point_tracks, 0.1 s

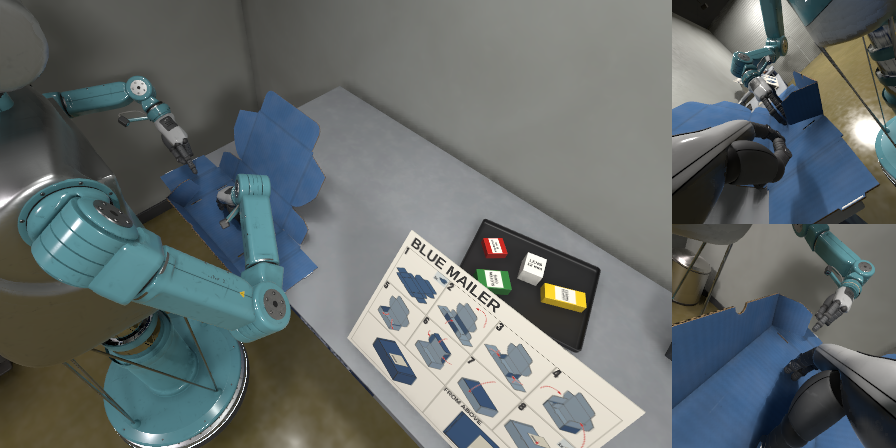R -270 -14 1059, -3 60 80, -67 -60 43, 96, tips 15 -12 123, 22 106 124, 4 106 125. L -438 -181 1158, 15 71 69, -75 -37 55, 0, tips 33 -78 95, 29 -110 121, 5 -40 64. Base. Camera 1622, 1 -62 -79
0: (225.7, 187.8, 0.963)
1: (247.0, 230.9, 1.035)
2: (222.6, 205.0, 1.084)
3: (0.015, -0.012, 0.123)
4: (0.022, 0.106, 0.124)
5: (0.004, 0.106, 0.125)
10: (167.6, 125.1, 1.076)
11: (183.8, 160.2, 1.164)
12: (187.5, 162.2, 1.153)
13: (0.033, -0.078, 0.095)
14: (0.029, -0.110, 0.121)
15: (0.005, -0.040, 0.064)
base: (0.000, 0.000, 0.000)

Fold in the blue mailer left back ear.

0: (226.4, 189.6, 0.972)
1: (247.7, 233.0, 1.039)
2: (223.8, 207.9, 1.092)
5: (0.003, 0.107, 0.126)
10: (178.7, 114.4, 1.113)
11: (193.5, 149.2, 1.201)
12: (197.2, 151.0, 1.190)
